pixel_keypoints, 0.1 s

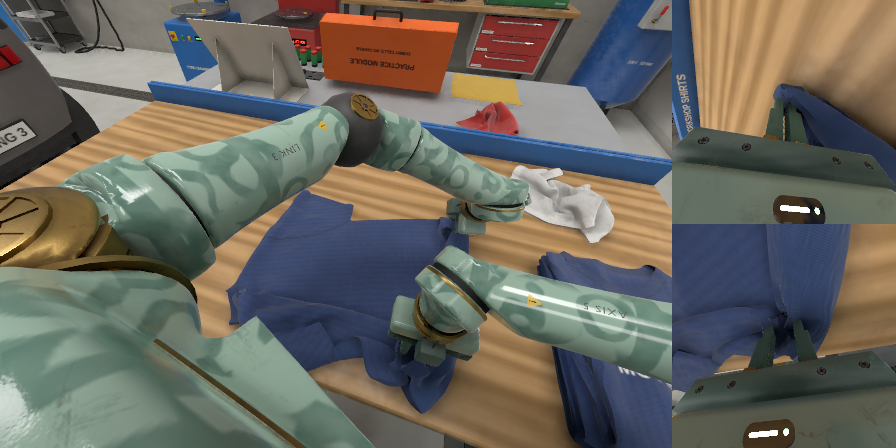R 134 210 447, 0 67 74, 95 22 -20, 27. L 293 -25 659, 9 9 99, -10 99 -8, 4. Base. Head 43 49. Camera 1332, 0 -66 -75

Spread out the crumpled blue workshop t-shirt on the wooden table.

R599642504 L638473500617489501617478500 B500500500
